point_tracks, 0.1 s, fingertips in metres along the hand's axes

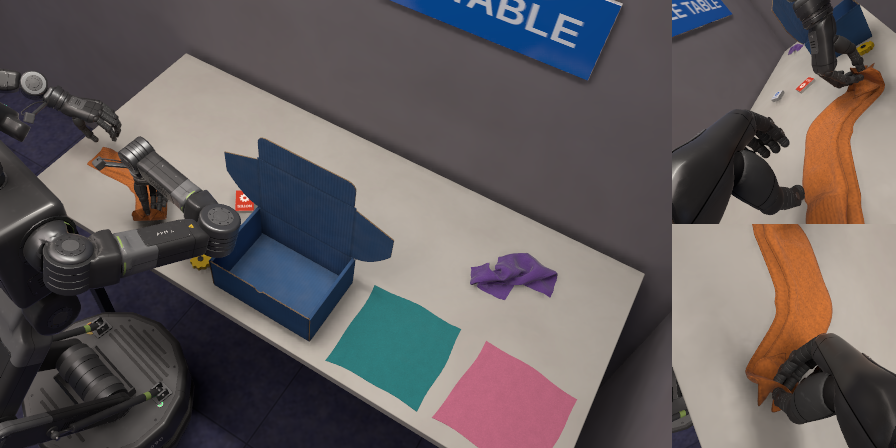R -510 -38 1799, 0 90 43, -9 -43 90, 1, tips 15 41 122, 21 56 124, 4 57 124, -13 54 122, -27 56 109. L -655 -245 1871, 30 61 73, -94 5 34, 50, tips 15 -14 125, 21 -79 125, 4 -80 125, -12 -80 122, -27 -82 109. Base. Camera 2297, 4 -59 -81
0: (141.7, 167.6, 1.746)
1: (146.4, 210.6, 1.789)
2: (147.7, 207.4, 1.808)
3 thumb: (0.015, 0.041, 0.122)
4 index: (0.021, 0.056, 0.124)
5 middle: (0.004, 0.057, 0.124)
6 ring: (-0.013, 0.054, 0.122)
7 little: (-0.027, 0.056, 0.109)
10: (78.4, 104.6, 1.783)
11: (93.1, 137.3, 1.883)
12: (113.5, 134.9, 1.859)
13 thumb: (0.015, -0.014, 0.125)
14 index: (0.021, -0.079, 0.125)
15 middle: (0.004, -0.080, 0.125)
16 ring: (-0.012, -0.080, 0.122)
17 little: (-0.027, -0.082, 0.109)
base: (0.000, 0.000, 0.000)

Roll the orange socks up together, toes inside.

0: (142.9, 162.0, 1.766)
1: (147.0, 205.9, 1.798)
2: (148.3, 203.6, 1.816)
3 thumb: (0.016, 0.045, 0.120)
4 index: (0.021, 0.053, 0.123)
10: (78.4, 104.6, 1.783)
11: (93.1, 137.3, 1.883)
12: (113.6, 134.8, 1.859)
14 index: (0.021, -0.080, 0.125)
